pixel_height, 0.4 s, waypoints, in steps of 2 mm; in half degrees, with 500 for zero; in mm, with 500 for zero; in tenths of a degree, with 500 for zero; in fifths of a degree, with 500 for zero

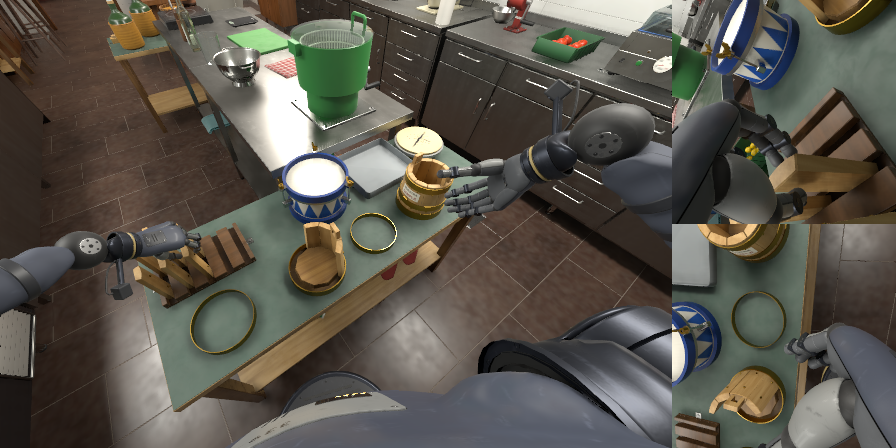R 222 352 357, -87 45 19, 48 83 27, 96, tips 15 -12 123, 21 106 124, 4 106 125, -13 107 122, -28 104 102. L -407 588 346, -12 95 29, -82 7 -56, 27, tips 15 -25 124, 23 -68 126, 6 -68 125, -10 -40 66, -21 -39 60. Base. Head -14 53. Camera 1528, 0 80 60, 100 0 0

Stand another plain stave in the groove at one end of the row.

R447186588i500500500m500500500r500500500l500500500 L186251470500500500495t500496500i500505500m500504500l500500500 B500500500
